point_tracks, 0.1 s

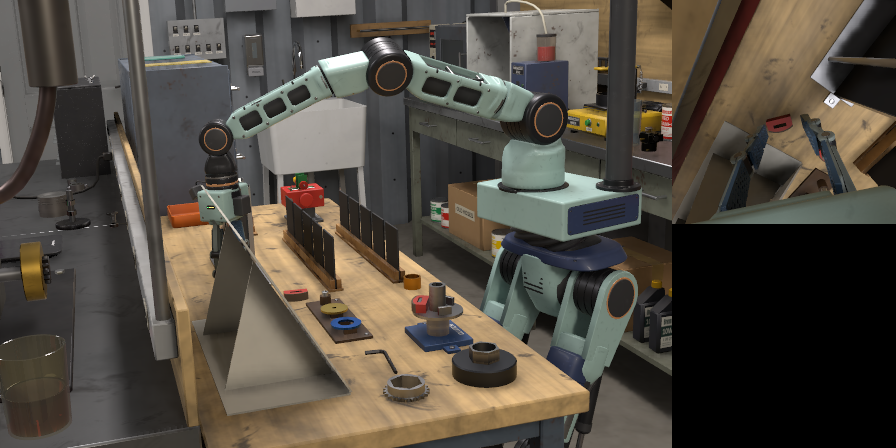R -207 104 1751, 8 97 23, 43 -24 87, 60. Base. Camera 1419, -5 -97 -24
0: (225.1, 216.8, 1.723)
1: (220.8, 281.0, 1.716)
2: (242.2, 269.3, 1.785)
base: (0.000, 0.000, 0.000)

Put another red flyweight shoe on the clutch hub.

0: (226.6, 222.5, 1.718)
1: (222.2, 286.9, 1.711)
2: (243.8, 275.0, 1.780)
